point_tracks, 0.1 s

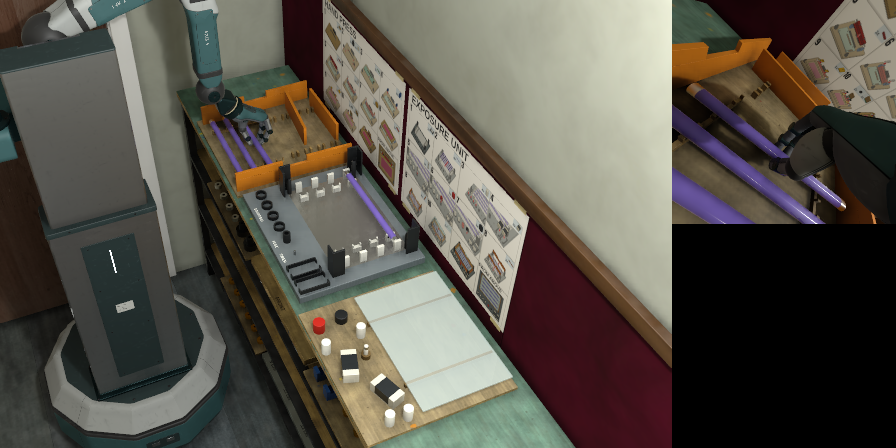R -230 -238 2263, 0 73 68, 92 -27 30, 11, tips 15 34 125, 22 59 126, 4 60 125. Base. Camera 2225, 0 -73 -68
0: (251.0, 103.6, 2.181)
1: (248.8, 140.2, 2.258)
2: (259.0, 137.6, 2.268)
3: (0.015, 0.034, 0.125)
4: (0.022, 0.059, 0.126)
5: (0.004, 0.060, 0.125)
base: (0.000, 0.000, 0.000)

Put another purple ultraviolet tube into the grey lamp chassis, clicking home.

0: (251.3, 98.1, 2.170)
1: (250.9, 134.6, 2.249)
2: (257.6, 132.9, 2.255)
3: (0.016, 0.048, 0.120)
4: (0.021, 0.050, 0.123)
5: (0.004, 0.056, 0.123)
